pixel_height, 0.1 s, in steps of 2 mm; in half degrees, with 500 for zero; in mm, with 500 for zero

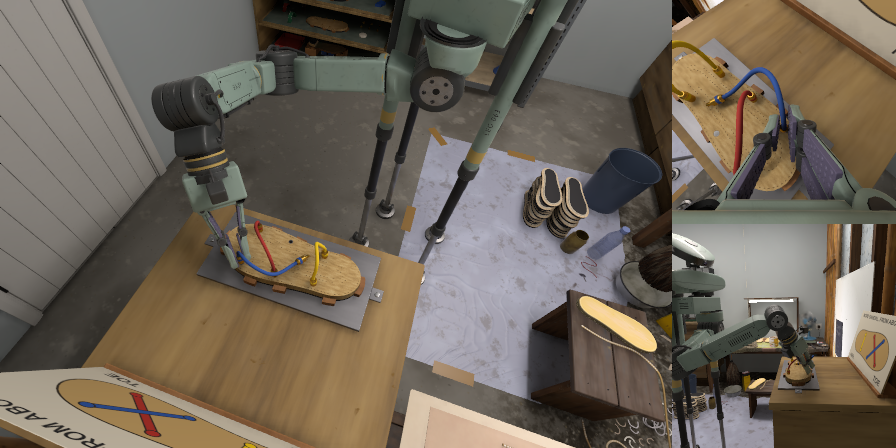R -140 534 300, 24 81 -53, -91 0 -42, 10. Camera 1438, 4 82 56, 100 -5 0

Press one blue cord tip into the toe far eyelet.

R238255447501500500490
